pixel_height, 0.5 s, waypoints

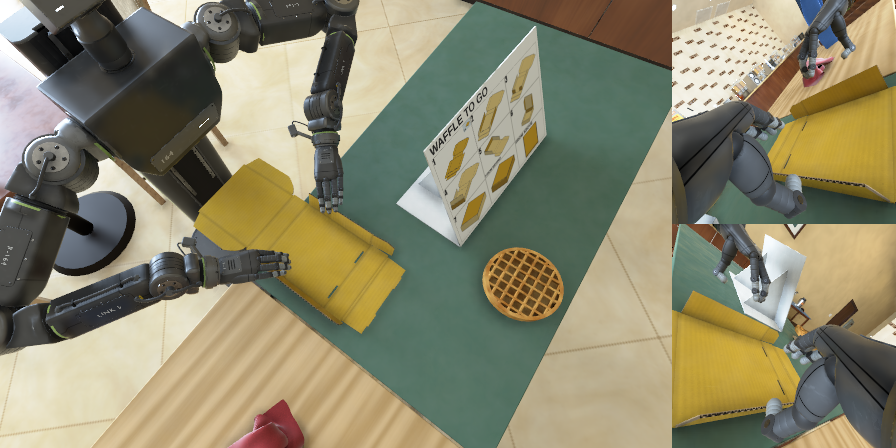R -213 732 237, 39 91 12, 89 -41 21, 67, tips 13 10 91, 18 88 104, 3 90 105, -11 90 102, -23 87 86. L -87 732 407, 0 91 -41, -5 41 91, 66, tips 12 -10 91, 18 -88 105, 3 -90 105, -11 -90 102, -24 -88 86. Base. Camera 826, -8 91 41, 100 8 0

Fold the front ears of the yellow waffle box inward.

R267265094500500500501t500500500i500501500r500500500l500500500 L324195094500500500514t500521512i500499499m500500500r500501500l500500500 B500500500
